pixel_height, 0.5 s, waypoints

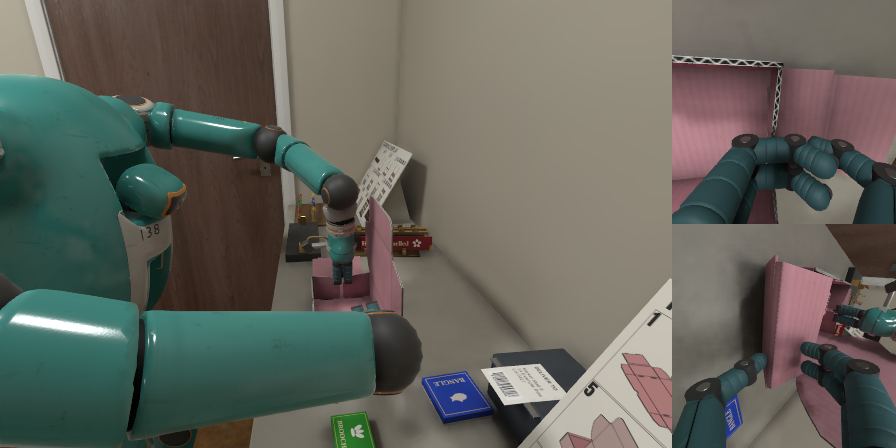R 51 358 449, 5 60 80, -23 -77 60, 36, tips 0 -27 145, 12 26 146, -12 26 146. L 5 398 701, 0 98 17, -8 -17 98, 0, tips 0 31 129, 12 23 92, -12 22 90. Base. Camera 425, -1 33 94, 100 2 0

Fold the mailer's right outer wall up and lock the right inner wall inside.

R372336072487503499499t500500500i500500500m500500500 L339289016502501500500t500500500i500498505m500499504 B500500500
